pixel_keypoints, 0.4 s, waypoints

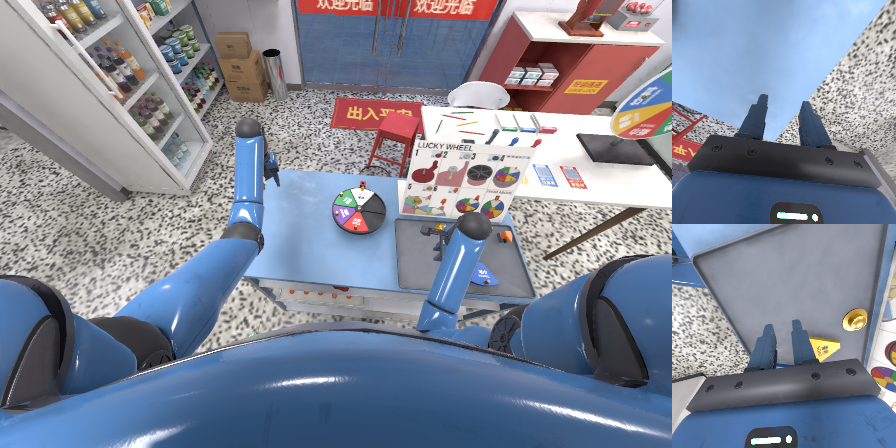R 349 101 760, 3 42 91, 16 -90 41, 25. L -244 -151 832, 0 50 87, -97 23 -13, 44. Base. Camera 809, 0 -50 -87

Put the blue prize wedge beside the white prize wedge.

R674552460651580462649561465 L424402500 B500500500
